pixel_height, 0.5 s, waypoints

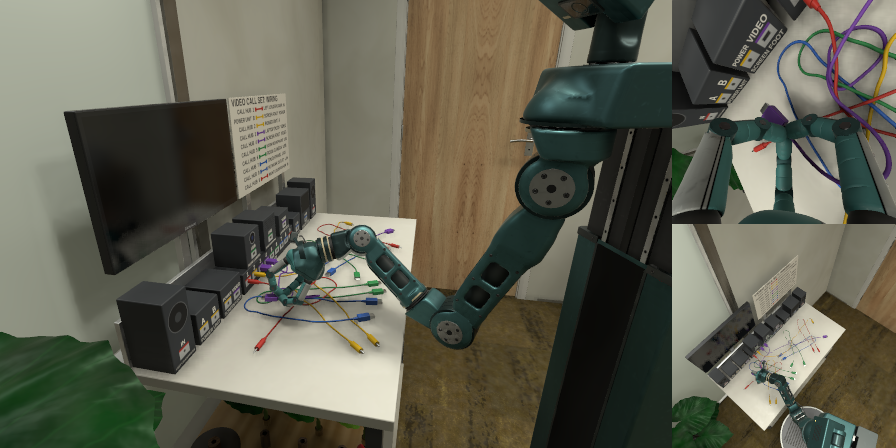R -142 477 780, -61 79 -4, 79 61 5, 1, tips 0 -6 134, 9 5 137, -9 5 137. Base. Camera 535, 0 35 94, 100 1 0

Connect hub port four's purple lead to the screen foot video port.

R261295033500533502499t500509493i483490484m517490484 B500500500
